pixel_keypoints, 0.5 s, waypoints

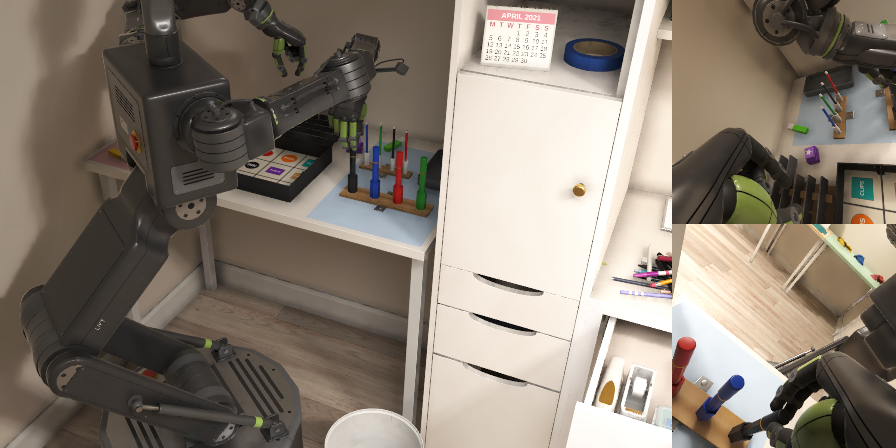R 41 -193 1874, 0 83 55, -38 51 -77, 8, tips 16 35 123, 23 59 124, 6 58 125, -10 40 62, -21 40 56. L -113 -384 1975, 1 84 54, -98 10 -14, 8, tips 15 -30 124, 15 -63 125, 6 -44 75, -10 -40 66, -22 -39 59. Base. Camera 1006, 0 -84 -55

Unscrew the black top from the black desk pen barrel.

R517309500513376496519381502t501516494i499492498m499491496r500501494l500501496 L453202500448272499462271500t499500500i499499500m500499499r500500499l500500500 B500500500
